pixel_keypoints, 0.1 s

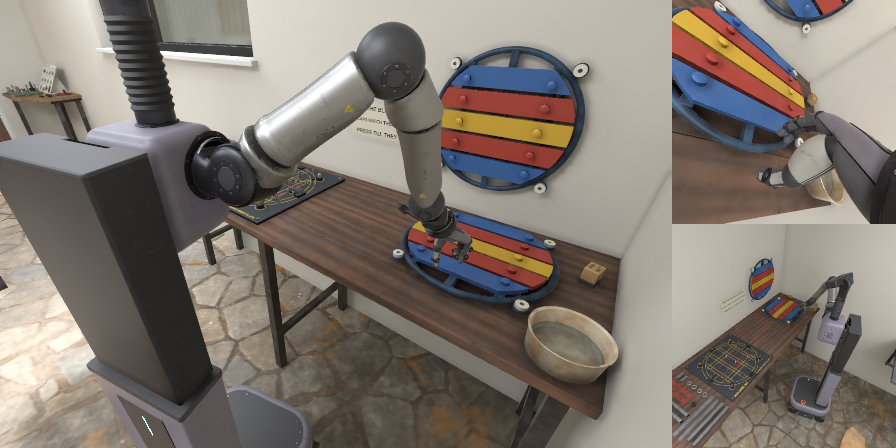R 264 86 773, 0 86 51, 94 -18 30, 50, tips 13 8 104, 20 70 106, 5 70 106, -8 33 55. Base. Camera 594, 0 -86 -51

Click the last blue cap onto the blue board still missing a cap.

done
